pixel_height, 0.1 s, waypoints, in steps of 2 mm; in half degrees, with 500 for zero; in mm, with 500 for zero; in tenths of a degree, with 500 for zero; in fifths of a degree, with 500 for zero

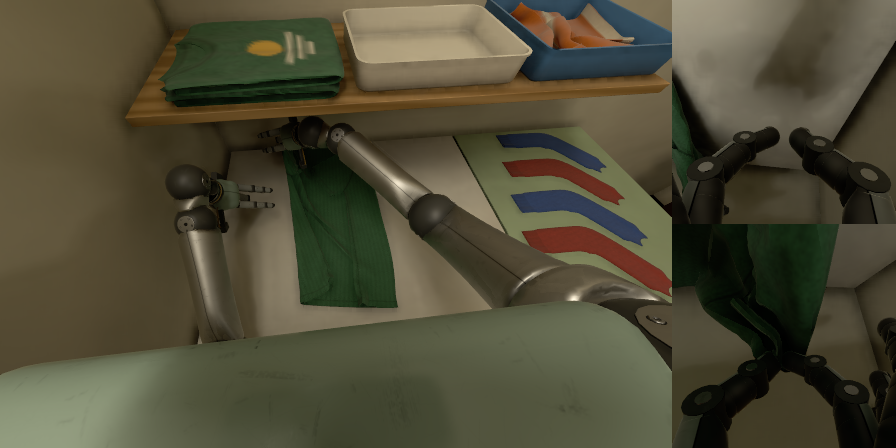R -168 520 651, -48 59 66, -85 -12 -51, 0, tips 0 -11 145, 23 77 145, 0 5 147, -23 78 145. L -293 561 414, -1 89 47, -99 4 -10, 7, tips 0 13 145, 23 -101 130, 0 -11 146, -23 -99 132. Base. Head -6 59. Camera 1412, 0 86 52, 100 0 0

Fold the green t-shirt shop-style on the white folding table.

R290137445504498502500t500533479i500501500m500453461r500500500 L237201425500499500501t500500500i500498499m500500500r500497497 B499500500
